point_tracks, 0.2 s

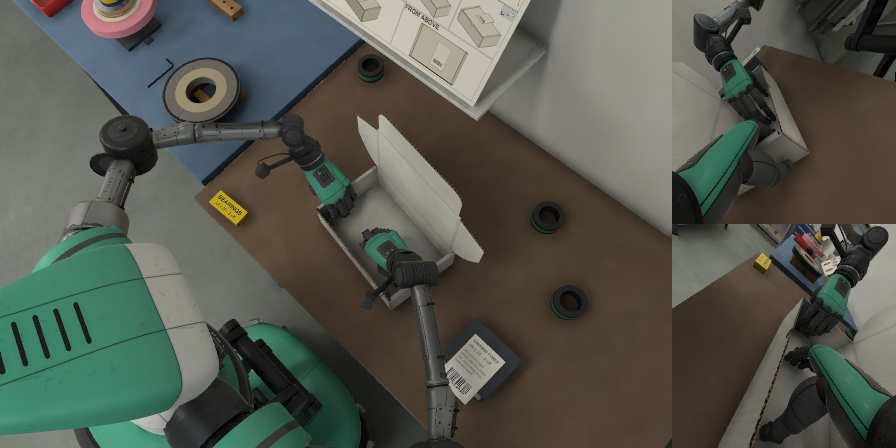R 99 88 1217, 12 33 94, -57 -75 34, 96, tips 16 -10 123, 21 106 124, 4 106 125, -13 107 122, -28 103 103. L -13 -39 1271, 13 38 92, -61 -70 37, 4, tips 16 -46 123, 20 -64 124, 4 -66 123, -12 -67 121, -27 -70 109. Base. Camera 1183, -11 -37 -92
0: (377.1, 246.5, 1.105)
1: (395.3, 282.9, 1.197)
2: (364.3, 242.6, 1.236)
3: (0.016, -0.010, 0.123)
4: (0.021, 0.106, 0.124)
5: (0.004, 0.106, 0.125)
6: (-0.013, 0.107, 0.122)
7: (-0.028, 0.103, 0.103)
10: (322.0, 183.5, 1.161)
11: (326.4, 202.8, 1.276)
12: (332.8, 210.1, 1.267)
13: (0.016, -0.046, 0.123)
14: (0.020, -0.064, 0.124)
15: (0.004, -0.066, 0.123)
16: (-0.012, -0.067, 0.121)
17: (-0.027, -0.070, 0.109)
base: (0.000, 0.000, 0.000)

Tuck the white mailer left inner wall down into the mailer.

0: (376.9, 247.5, 1.120)
1: (395.5, 285.3, 1.208)
2: (364.8, 245.9, 1.252)
3: (0.016, -0.008, 0.122)
5: (0.002, 0.114, 0.125)
6: (-0.013, 0.106, 0.122)
7: (-0.028, 0.104, 0.102)
10: (323.1, 183.1, 1.160)
11: (328.9, 204.3, 1.272)
12: (334.1, 210.2, 1.264)
13: (0.020, -0.073, 0.108)
14: (0.020, -0.053, 0.120)
15: (0.004, -0.064, 0.123)
16: (-0.012, -0.064, 0.120)
17: (-0.027, -0.069, 0.109)
